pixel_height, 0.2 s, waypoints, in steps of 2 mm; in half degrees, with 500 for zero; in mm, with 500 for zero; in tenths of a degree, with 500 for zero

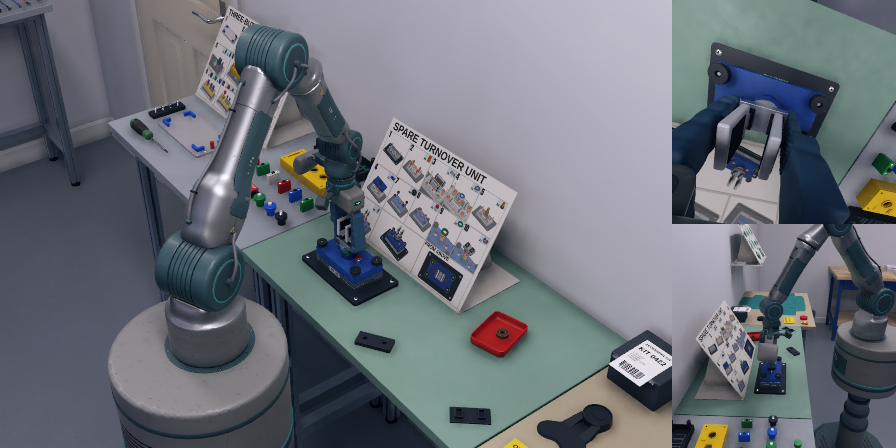R -15 1269 1722, 0 100 -1, -58 0 81, 53. Base. Camera 2218, -1 58 81, 100 2 0

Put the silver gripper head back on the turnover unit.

R341235475500500500490 B500500500
